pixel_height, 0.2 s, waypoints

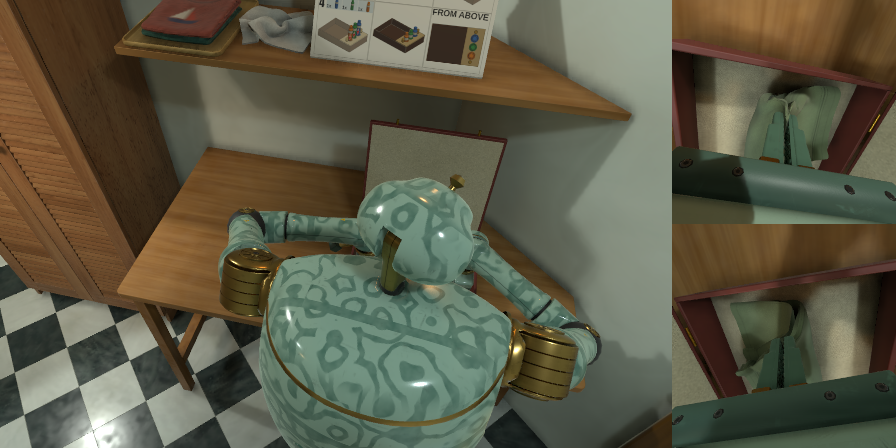R 341 1059 748, 6 95 29, -14 30 -94, 4. L 101 1059 797, 6 96 28, 22 -28 93, 4. Base. Camera 1184, 1 75 66, 100 -1 0

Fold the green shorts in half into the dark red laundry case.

R453290102500500500496 L364275103500500500496 B500500500
